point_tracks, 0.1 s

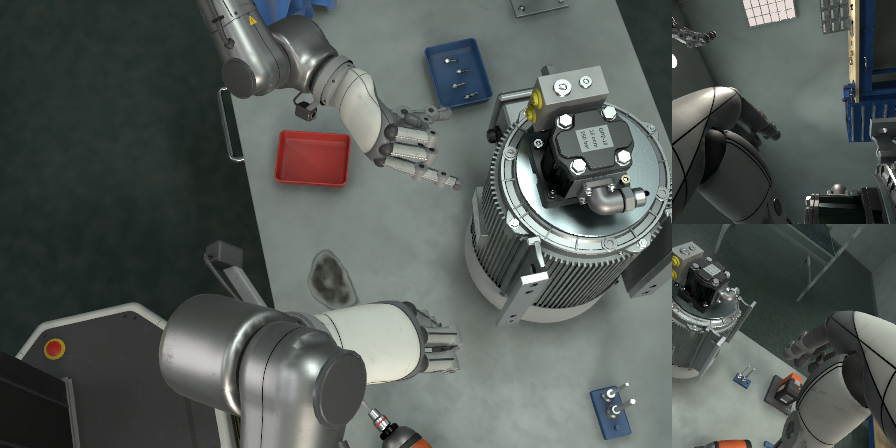R 34 119 822, 4 33 94, 98 -22 4, 104, tips 9 -10 133, 25 112 135, 7 113 135, -11 113 131. L 136 -93 1099, 96 18 22, -2 -72 69, 73, tips 9 10 133, 17 -111 135, 7 -47 80, -11 -43 72. Camera 1492, -4 -33 -94
0: (372.6, 322.5, 0.709)
1: (306.9, 366.3, 0.820)
2: (437.0, 336.4, 0.825)
3: (0.009, -0.010, 0.133)
4: (0.025, 0.112, 0.135)
5: (0.007, 0.113, 0.135)
6: (-0.011, 0.113, 0.131)
10: (352.0, 128.6, 1.073)
11: (440.8, 123.8, 1.131)
12: (448.9, 173.7, 1.067)
13: (0.009, 0.010, 0.133)
14: (0.017, -0.111, 0.135)
15: (0.007, -0.047, 0.080)
16: (-0.011, -0.043, 0.072)

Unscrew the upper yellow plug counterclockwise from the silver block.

0: (372.5, 322.2, 0.709)
1: (306.9, 366.0, 0.820)
2: (437.0, 336.0, 0.825)
10: (357.2, 126.1, 1.101)
11: (444.8, 97.9, 1.144)
12: (458.4, 152.0, 1.089)
14: (0.017, -0.113, 0.135)
15: (0.007, -0.047, 0.081)
16: (-0.011, -0.044, 0.072)
